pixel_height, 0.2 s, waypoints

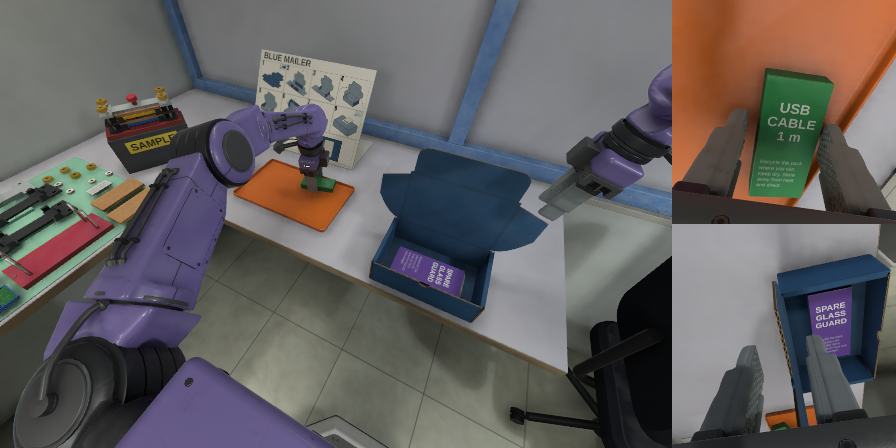R 382 344 353, -25 97 8, -47 -4 -88, 35. L -63 547 663, 3 99 13, 22 -14 97, 54. Base. Camera 575, 0 75 66, 100 0 0

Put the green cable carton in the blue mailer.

R550203230 L315181022 B500500500
